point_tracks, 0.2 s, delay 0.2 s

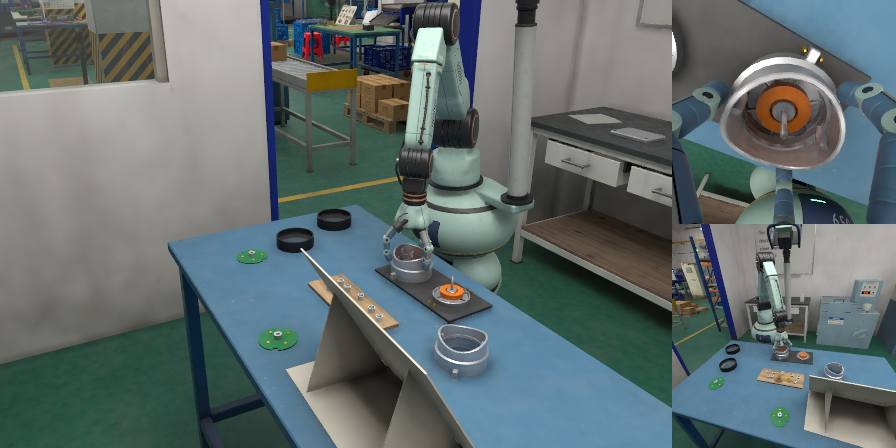R 197 82 1550, 1 92 39, -46 -34 82, 102, tips 0 -60 147, 50 29 147, -51 29 147. Base. Camera 749, 0 -92 -39
0: (413.0, 211.9, 1.503)
1: (424.9, 264.3, 1.500)
2: (398.2, 246.1, 1.600)
3: (0.000, -0.060, 0.147)
4: (0.050, 0.029, 0.147)
5: (-0.051, 0.029, 0.147)
base: (0.000, 0.000, 0.000)

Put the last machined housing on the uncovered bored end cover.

0: (413.0, 211.8, 1.503)
1: (427.0, 265.7, 1.493)
2: (396.4, 244.8, 1.607)
3: (0.000, -0.068, 0.147)
4: (0.058, 0.034, 0.147)
5: (-0.059, 0.034, 0.147)
